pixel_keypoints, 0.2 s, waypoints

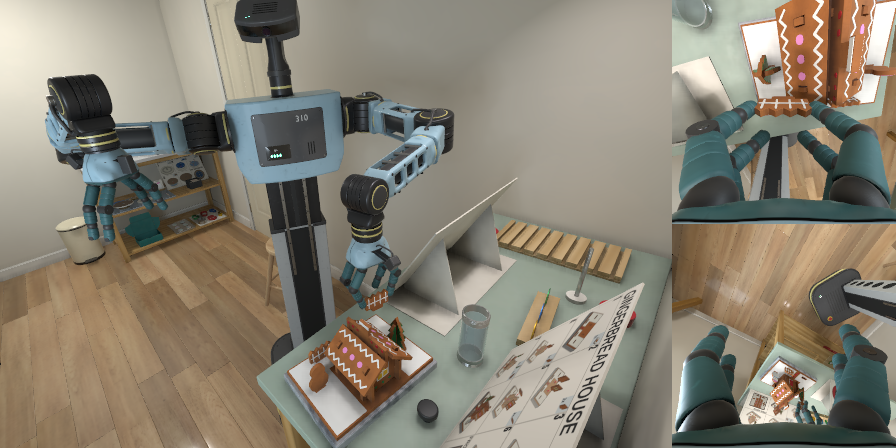R -402 -13 633, 8 89 45, 27 -46 85, 112, tips 19 -66 131, 19 66 131, -19 66 131, -19 -66 131. L 73 143 683, 10 89 44, -87 29 -39, 51, tips 19 33 131, 19 -35 131, -19 -24 130, -19 24 130. Base. Camera 606, -8 -89 -45

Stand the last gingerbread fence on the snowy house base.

R271399500t500500500i500500500 L512548570505623567526607562t500496499i500508500m500497501r500503501 B500500500
